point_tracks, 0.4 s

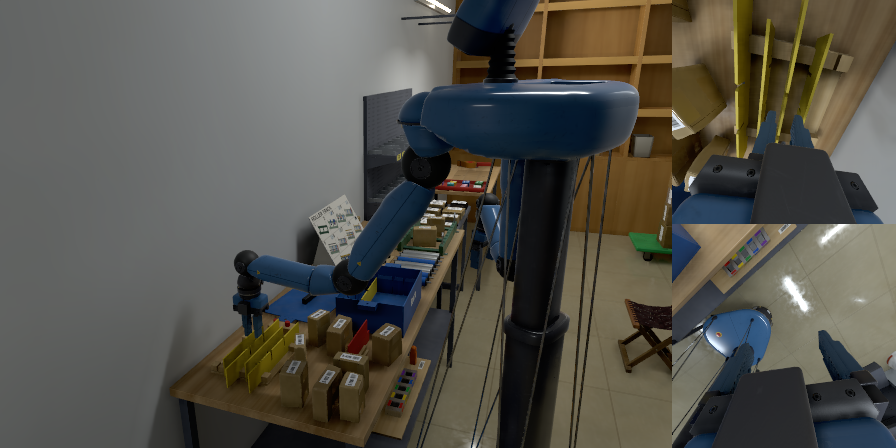R 540 135 1823, 2 93 37, 74 -27 62, 94. L -250 325 1493, 3 95 30, -93 -9 36, 24. Base. Camera 1700, -2 -95 -30
0: (484.3, 229.5, 1.779)
1: (472.7, 264.4, 1.788)
2: (489.8, 254.8, 1.858)
10: (249.0, 294.5, 1.457)
11: (246.0, 329.5, 1.501)
12: (258.5, 331.9, 1.485)
base: (0.000, 0.000, 0.000)

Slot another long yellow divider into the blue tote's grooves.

0: (484.3, 229.5, 1.779)
1: (472.8, 264.4, 1.787)
2: (489.9, 254.8, 1.858)
10: (249.5, 296.7, 1.458)
11: (246.5, 331.6, 1.502)
12: (259.0, 334.0, 1.486)
